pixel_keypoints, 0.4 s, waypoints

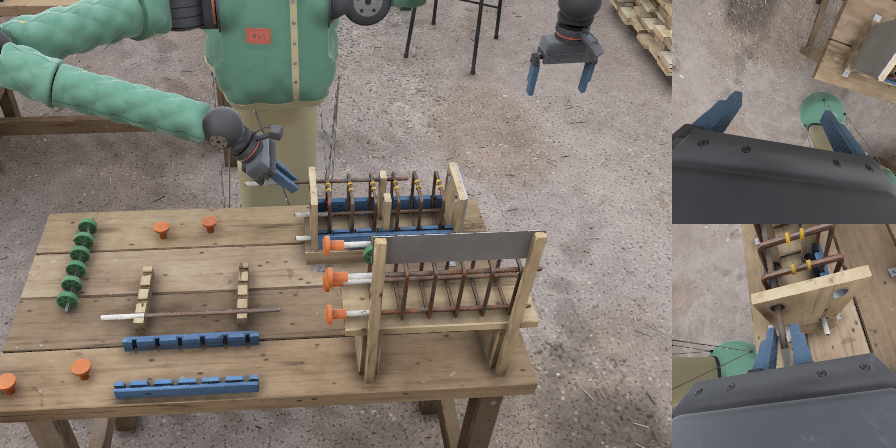R -99 -92 1577, 66 52 54, 7 68 -73, 19. L 491 -304 1562, -2 73 68, -99 7 -11, 110. Base. Camera 1154, 2 -74 -68

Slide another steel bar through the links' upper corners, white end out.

R376394497417432497416448497 L730221500690297500746292500 B500500500
